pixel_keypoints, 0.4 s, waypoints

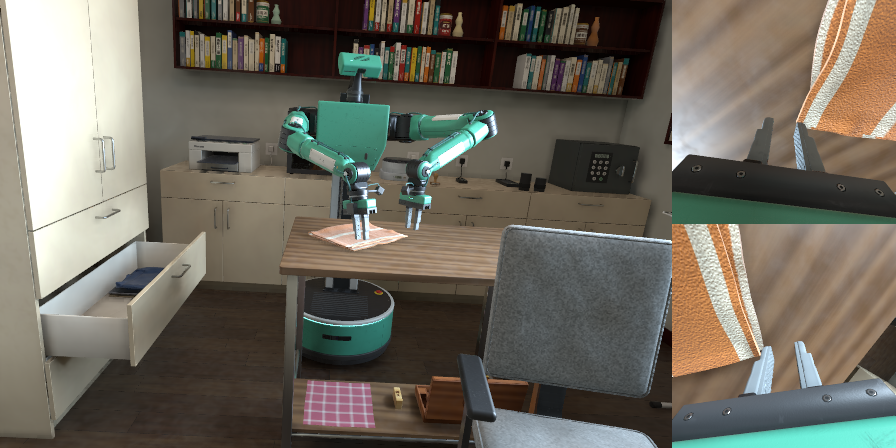R 86 39 1461, 9 99 10, 69 1 -73, 26. L 283 6 1636, -7 97 25, -70 -23 68, 26. Base. Camera 909, 6 -96 -26

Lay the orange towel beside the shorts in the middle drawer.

R521460507518512511530513504 L578453495568497499579502492 B500500500
